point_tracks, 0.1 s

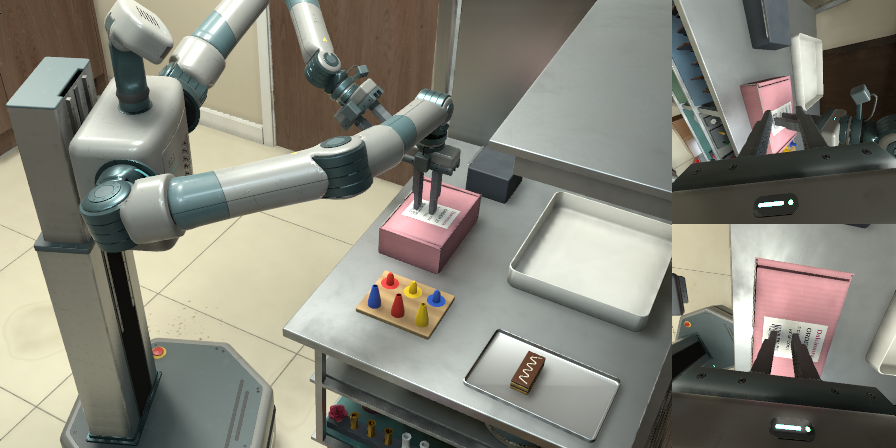R 207 -43 1851, 1 78 62, 86 31 -40, 27. L 152 -180 1880, 70 71 3, 50 -46 -73, 44. Base. Camera 2040, 0 -78 -62
0: (427.8, 161.3, 1.776)
1: (415.1, 201.4, 1.860)
2: (433.6, 207.6, 1.841)
10: (363.5, 110.3, 1.877)
11: (407.1, 139.3, 1.857)
12: (392.0, 153.8, 1.904)
base: (0.000, 0.000, 0.000)

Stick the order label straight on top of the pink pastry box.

0: (427.9, 163.1, 1.778)
1: (414.8, 202.9, 1.862)
2: (433.3, 209.2, 1.844)
10: (364.0, 110.1, 1.877)
11: (407.5, 139.1, 1.857)
12: (392.4, 153.6, 1.904)
base: (0.000, 0.000, -0.001)
